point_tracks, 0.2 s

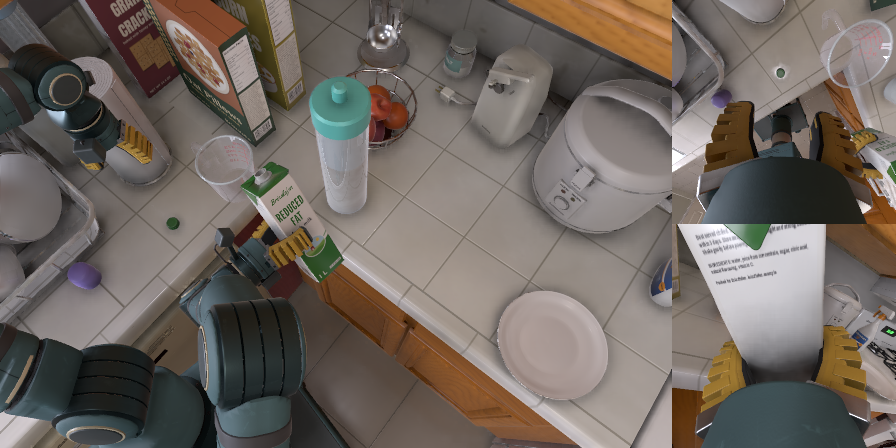R -78 7 816, 71 -65 26, 56 31 -77, 63. L -369 -115 782, 6 40 92, 99 -13 -1, 58. Camera 1845, -5 -40 -91
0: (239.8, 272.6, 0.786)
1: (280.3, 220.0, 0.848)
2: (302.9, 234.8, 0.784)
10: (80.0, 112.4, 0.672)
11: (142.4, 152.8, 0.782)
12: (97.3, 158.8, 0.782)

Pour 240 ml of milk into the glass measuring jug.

0: (219.9, 250.7, 0.805)
1: (263.0, 202.6, 0.865)
2: (279.0, 211.3, 0.805)
10: (66.3, 88.6, 0.635)
11: (133.3, 138.5, 0.742)
12: (86.1, 137.8, 0.748)
